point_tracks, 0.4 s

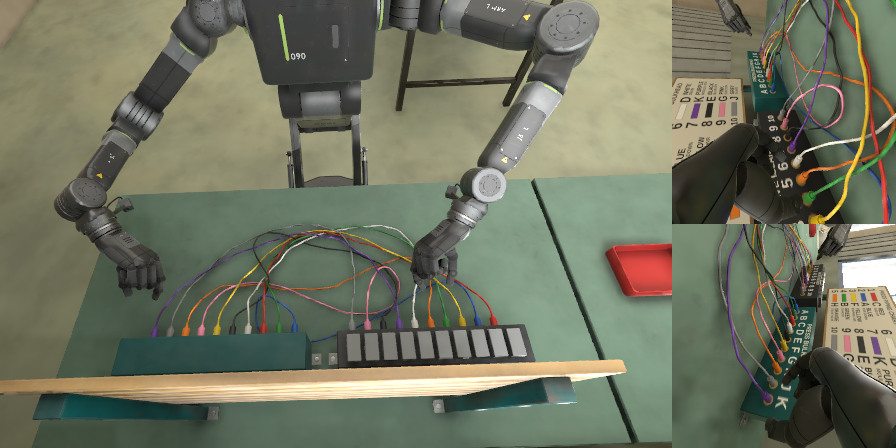R -418 147 736, -7 97 25, 99 10 -10, 29, tips 15 17 124, 15 78 125, 7 44 74, -10 40 65, -22 39 59. L 212 123 729, 14 96 24, 98 -17 8, 29, tips 15 -16 124, 15 -78 125, 6 -43 74, -10 -41 66, -22 -39 60. Base. Camera 809, -3 -50 -87
0: (136.5, 238.2, 0.706)
1: (130.0, 290.2, 0.738)
2: (151.4, 292.8, 0.733)
3: (0.015, 0.017, 0.124)
4: (0.015, 0.078, 0.125)
5: (0.007, 0.044, 0.074)
6: (-0.010, 0.040, 0.065)
7: (-0.022, 0.039, 0.059)
10: (430.4, 227.0, 0.700)
11: (445.6, 278.8, 0.731)
12: (423.5, 283.0, 0.727)
13: (0.015, -0.016, 0.124)
14: (0.015, -0.078, 0.125)
15: (0.006, -0.043, 0.074)
16: (-0.010, -0.041, 0.066)
17: (-0.022, -0.039, 0.060)
base: (0.000, 0.000, 0.000)

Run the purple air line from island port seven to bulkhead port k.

0: (135.4, 216.4, 0.710)
1: (123.3, 265.6, 0.746)
2: (142.2, 272.1, 0.737)
3: (0.015, 0.016, 0.124)
6: (-0.010, 0.040, 0.066)
7: (-0.021, 0.039, 0.059)
10: (462.8, 203.7, 0.702)
11: (482.9, 252.3, 0.737)
12: (463.3, 260.4, 0.728)
17: (-0.021, -0.039, 0.059)
